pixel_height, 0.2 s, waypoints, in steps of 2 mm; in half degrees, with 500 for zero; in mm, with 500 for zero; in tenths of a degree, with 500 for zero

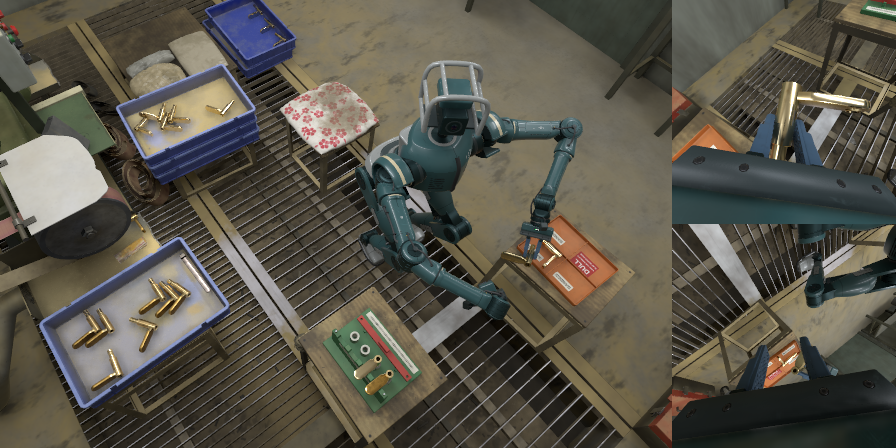R 569 1508 554, 20 82 54, -42 -43 80, 44. L 793 1595 737, -14 67 -73, -87 26 41, 27. Base. Camera 2259, 2 88 48, 100 -2 0

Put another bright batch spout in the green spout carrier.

R498284380513511494500 L523258339496514496473 B500500500
